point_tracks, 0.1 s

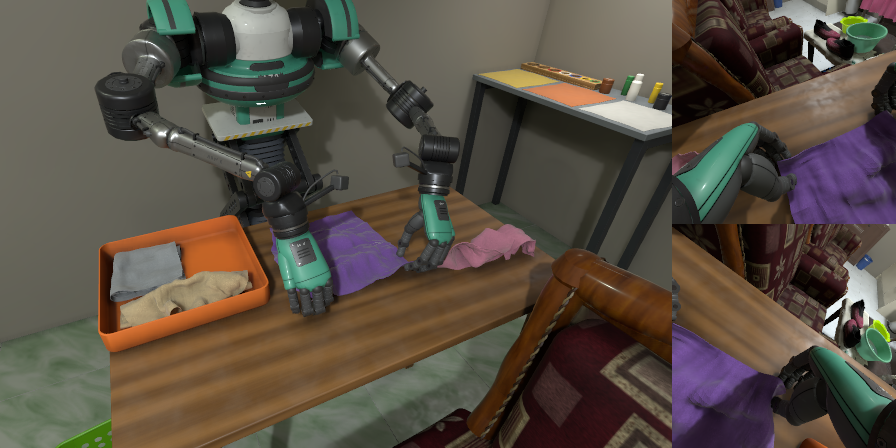R -38 126 729, -4 64 77, 44 70 -56, 20, tips 15 29 125, 21 64 125, 4 64 126, -13 65 121, -27 66 110. L 141 68 811, -45 71 54, -44 -70 56, 20, tips 15 -29 125, 21 -64 125, 4 -64 125, -13 -65 121, -28 -66 109. Base. Camera 541, 1 -83 -56
0: (313.3, 254.3, 0.637)
1: (309.2, 284.4, 0.740)
2: (318.4, 302.2, 0.718)
3: (0.015, 0.029, 0.125)
4: (0.021, 0.064, 0.125)
5: (0.004, 0.064, 0.126)
6: (-0.013, 0.065, 0.121)
7: (-0.027, 0.066, 0.110)
10: (441.6, 213.9, 0.746)
11: (400.5, 249.8, 0.822)
12: (411.3, 265.0, 0.799)
13: (0.015, -0.029, 0.125)
14: (0.021, -0.064, 0.125)
15: (0.004, -0.064, 0.125)
16: (-0.013, -0.065, 0.121)
17: (-0.028, -0.066, 0.109)
base: (0.000, 0.000, 0.000)

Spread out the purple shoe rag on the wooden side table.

0: (315.2, 254.1, 0.638)
1: (309.2, 285.3, 0.740)
2: (319.3, 302.0, 0.719)
4: (0.021, 0.063, 0.125)
5: (0.004, 0.063, 0.125)
6: (-0.013, 0.064, 0.121)
7: (-0.027, 0.066, 0.109)
10: (441.5, 213.9, 0.746)
11: (400.8, 250.4, 0.821)
12: (410.9, 264.5, 0.800)
13: (0.015, -0.033, 0.124)
15: (0.004, -0.065, 0.125)
16: (-0.013, -0.061, 0.121)
17: (-0.028, -0.062, 0.109)
